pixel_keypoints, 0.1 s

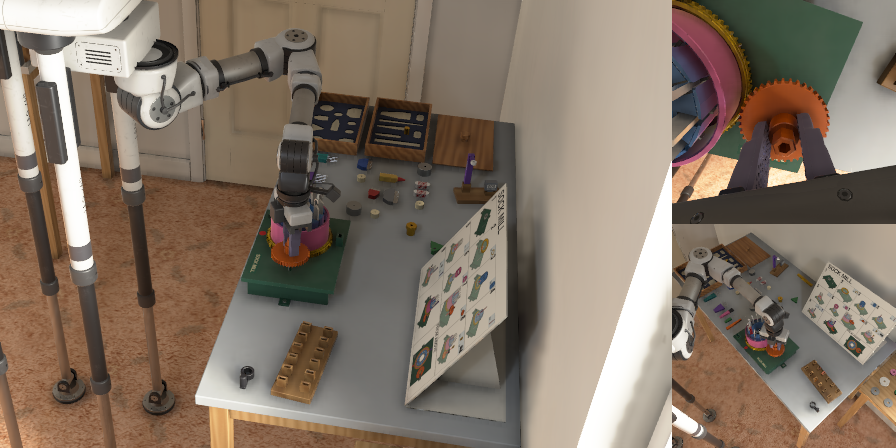R -96 46 1876, -7 81 59, 36 57 -74, 25. Base. Camera 1272, 5 -80 -59

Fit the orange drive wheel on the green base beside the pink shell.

R457465502453530497456538507 B500500500
